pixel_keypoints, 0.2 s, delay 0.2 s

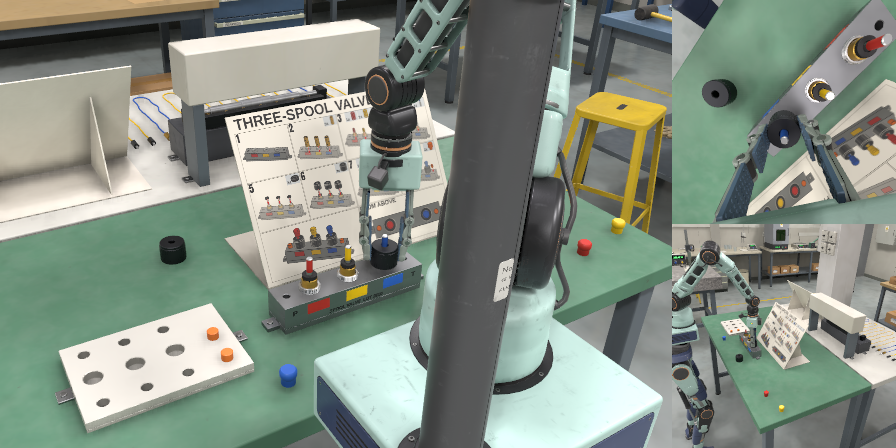R 82 38 1150, -2 86 50, -100 -3 2, 44. Base. Camera 695, 2 -86 -50

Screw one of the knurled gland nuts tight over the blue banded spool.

R551437500562538492532526508 B500500500
